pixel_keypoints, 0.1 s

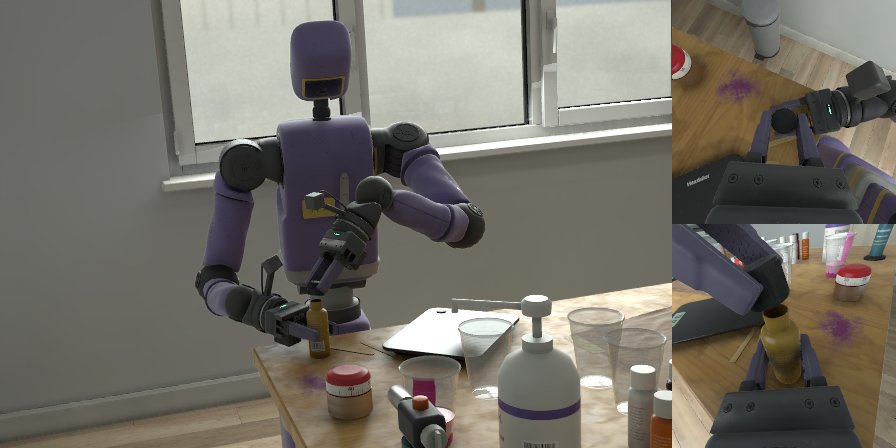R -26 174 1425, 77 20 -60, -63 20 -75, 33. L -28 96 1419, -52 81 -28, -55 -7 83, 27. Camera 504, -7 -98 -20

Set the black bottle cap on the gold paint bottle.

R430629500487656491480661509 L520502501479591493486593508
